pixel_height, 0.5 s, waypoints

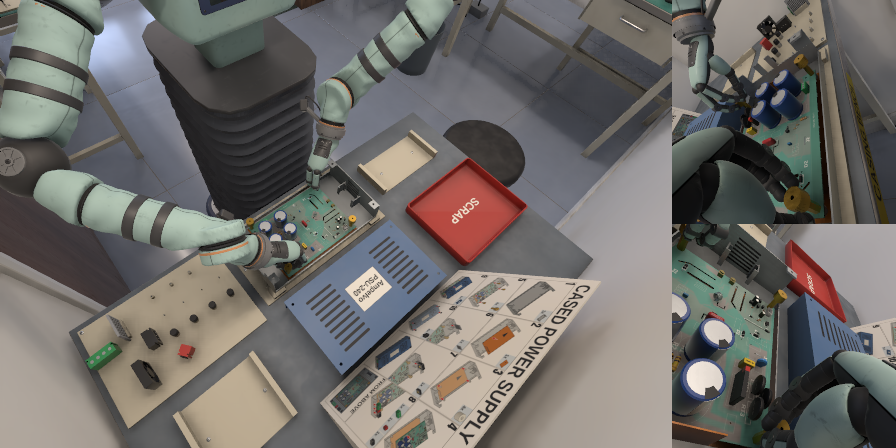R -47 684 271, 0 100 0, 97 0 24, 3, tips 10 30 104, 18 38 102, 5 52 107. L 8 684 493, 0 100 0, 28 0 96, 20, tips 13 -23 104, 18 -56 105, 3 -56 105. Base. Camera 731, 7 88 48, 100 -8 0

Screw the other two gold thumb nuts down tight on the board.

R287264046500568500497t508527488i499494497m499479489 L315178047500500500499t500500500i500500500m500500500 B500500500
